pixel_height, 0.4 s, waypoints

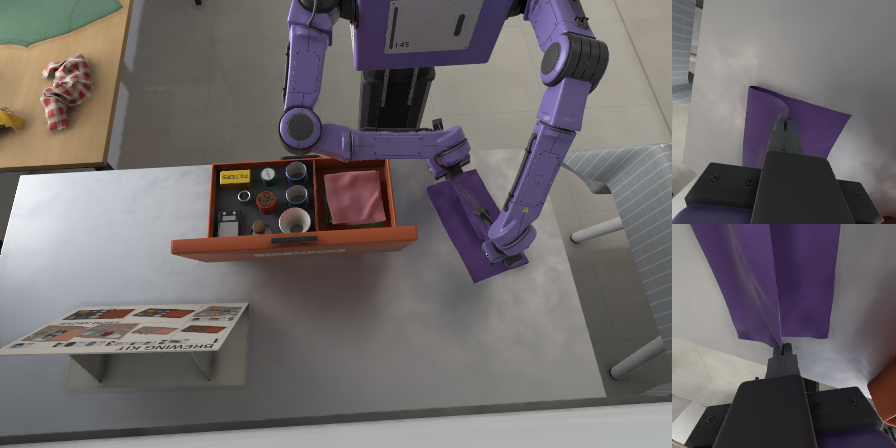R 290 1060 613, 20 96 21, -88 27 -38, 2. L 402 1067 381, 22 97 11, -89 25 -38, 2. Base. Camera 1111, -1 92 40, 100 1 0

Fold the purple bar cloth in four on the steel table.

R437179029502501489498 L490259024498501492498
